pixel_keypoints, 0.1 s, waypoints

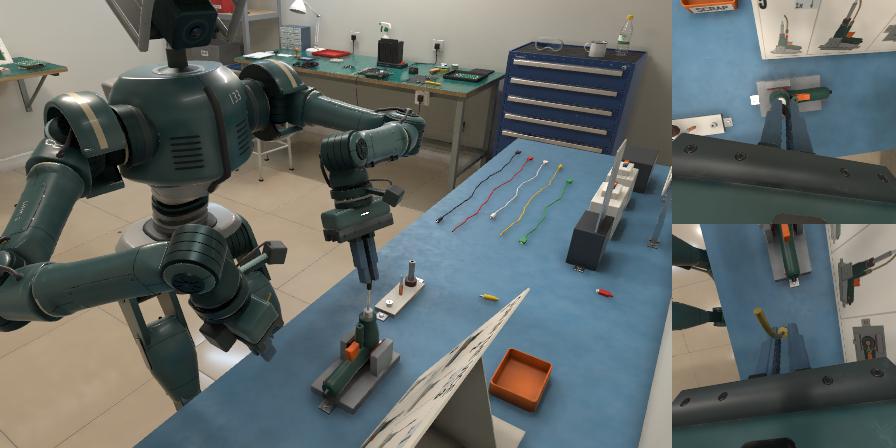R -103 173 705, 25 65 72, 81 27 -52, 11. L 55 84 850, 20 96 19, -81 27 -52, 7. Base. Camera 1477, 0 -88 -47

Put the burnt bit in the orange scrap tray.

R391614501421678497432686504 L524443481533551483542545479 B500500500
